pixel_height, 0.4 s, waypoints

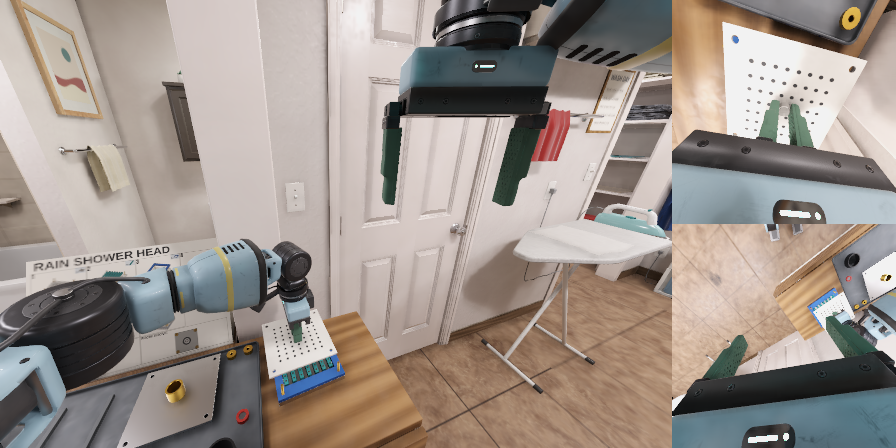R 117 55 233, 0 100 0, -100 0 3, 110. L -99 459 422, 0 100 -1, -38 1 92, 15. Base. Camera 543, 0 36 93, 100 0 0

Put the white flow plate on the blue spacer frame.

R445192487 L305331076501500500485
